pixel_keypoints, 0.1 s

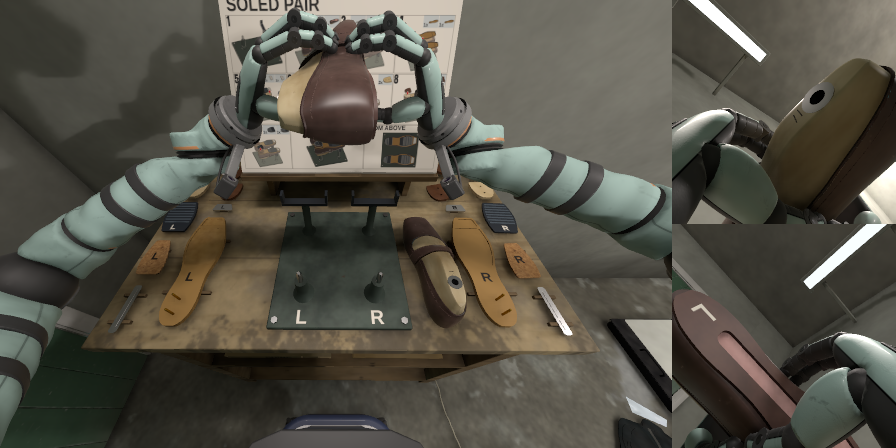R 21 -154 243, -100 0 0, 0 -62 -78, 48, tips 12 9 105, 19 68 105, 4 72 105. L -10 -154 240, 100 1 0, 0 64 77, 52, tips 13 -6 104, 18 -69 105, 3 -72 105. Base. Head 0 33. Camera 416, 0 -64 -77

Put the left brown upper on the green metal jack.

R628286497516323474520241524t505542486i498473494m499485497 L379283499491344520489205471t501510499i500490500m500489500 B500500500 E499499
